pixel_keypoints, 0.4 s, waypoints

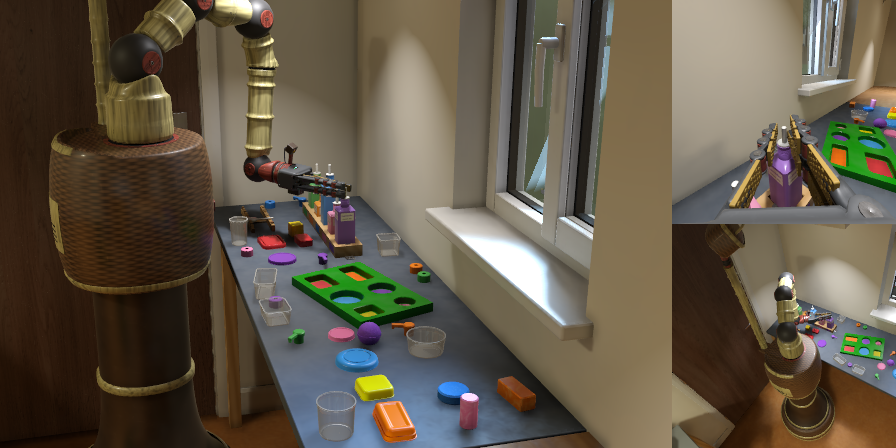R 15 -96 2413, 85 23 -47, -52 26 -81, 20. Camera 1633, 0 -95 -32

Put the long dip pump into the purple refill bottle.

R463408503502425501492432500
